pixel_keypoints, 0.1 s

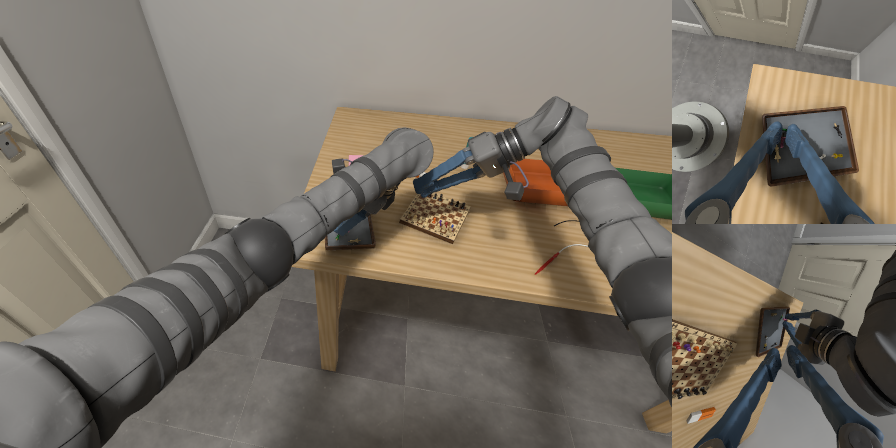R 182 -78 725, -78 37 50, -60 -22 -77, 10. L 14 5 807, -46 55 70, 20 -70 68, 7. Camera 629, 0 -70 -71

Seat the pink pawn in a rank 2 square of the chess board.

R641404500 L529452481508492493506509489
